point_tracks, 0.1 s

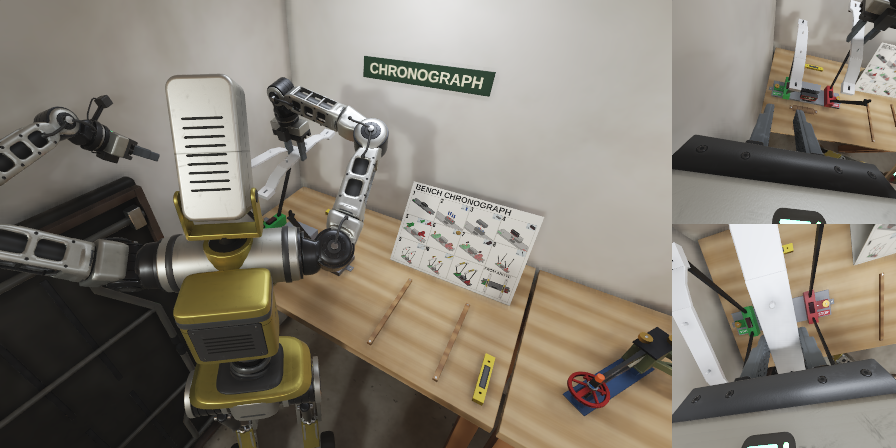R -123 -221 1077, 13 67 73, 83 33 -45, 39. L -491 -183 891, 42 12 90, 83 35 -44, 28. Base. Camera 886, -1 -79 -61
0: (287.7, 120.0, 0.989)
1: (289.2, 151.3, 1.090)
2: (303.7, 155.8, 1.064)
10: (100.9, 137.9, 0.783)
11: (154.0, 156.0, 0.881)
12: (143.2, 151.1, 0.902)
base: (0.000, 0.000, 0.000)

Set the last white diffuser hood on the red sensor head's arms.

0: (289.3, 120.6, 0.988)
1: (291.2, 152.3, 1.088)
2: (304.3, 156.4, 1.064)
10: (100.8, 138.0, 0.783)
11: (153.9, 156.0, 0.881)
12: (143.1, 151.1, 0.902)
